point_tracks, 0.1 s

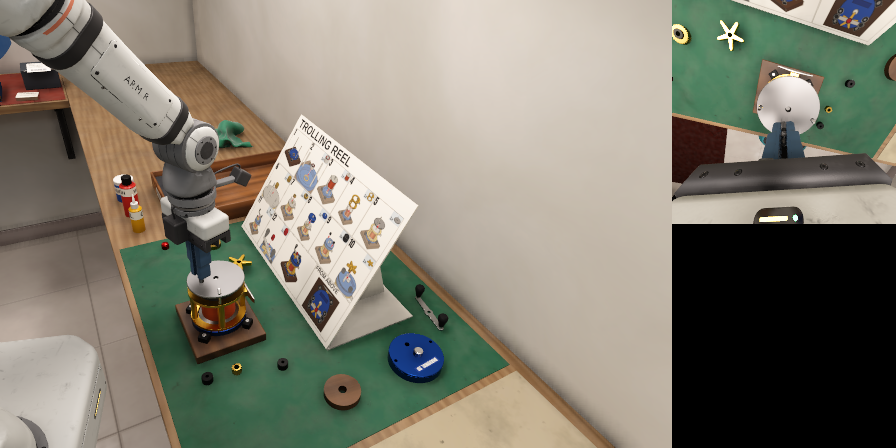R -223 74 776, -7 83 55, 76 40 -51, 7. Base. Camera 1450, 7 -83 -55
0: (192.5, 205.5, 0.710)
1: (194.5, 264.1, 0.782)
2: (204.5, 271.4, 0.769)
base: (0.000, 0.000, 0.000)

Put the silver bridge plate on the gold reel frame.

0: (193.3, 212.1, 0.716)
1: (196.4, 270.4, 0.787)
2: (204.0, 276.0, 0.777)
